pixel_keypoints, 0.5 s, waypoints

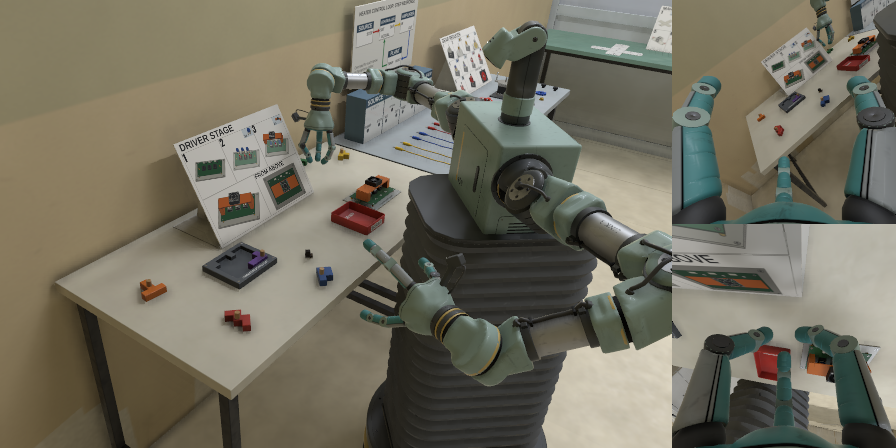R -58 -203 1736, -7 95 32, 88 -9 46, 30, tips 0 -23 146, 20 12 147, -20 12 147. L 91 91 991, -52 -40 76, 86 -22 47, 142, tips 0 82 147, 71 -41 147, -71 -41 147. Base. Camera 849, 4 -86 -51

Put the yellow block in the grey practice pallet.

R501319605490370610501372597t500501500i500500500m500500500 L594628500 B500500500
